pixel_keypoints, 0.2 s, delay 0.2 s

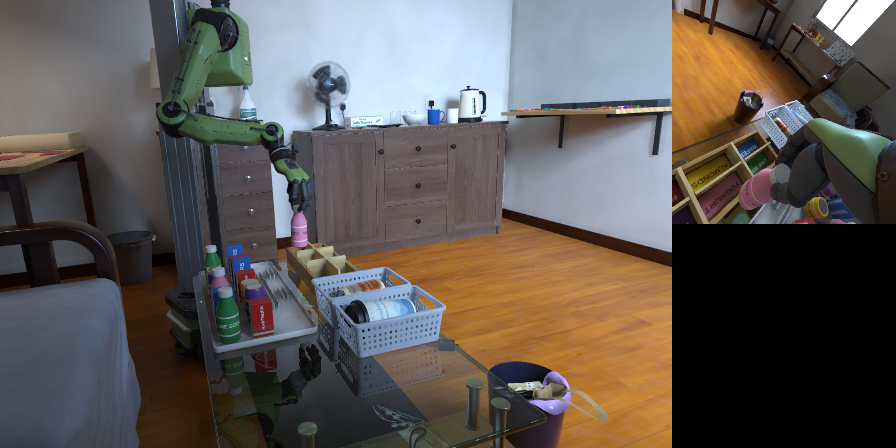R -108 -51 1300, -1 98 22, 66 17 -73, 23, tips 15 26 124, 24 63 126, 6 64 126, -10 42 56. Base. Camera 903, -4 -97 -24

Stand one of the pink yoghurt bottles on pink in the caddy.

R472419511470481501477482513t500511498i499495499m500494498r500501500 B500500500
